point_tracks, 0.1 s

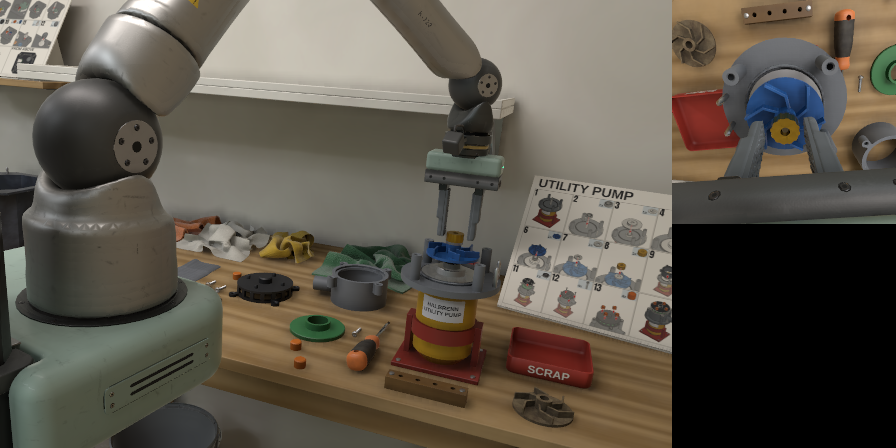R 190 9 899, -7 97 25, -93 -15 34, 36. Base. Camera 448, 7 -97 -25
0: (465.3, 153.0, 0.868)
1: (473.6, 231.6, 0.889)
2: (438.2, 226.1, 0.908)
base: (0.000, 0.000, 0.000)

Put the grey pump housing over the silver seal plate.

0: (461.7, 137.2, 0.868)
1: (470.2, 215.8, 0.892)
2: (434.4, 211.3, 0.905)
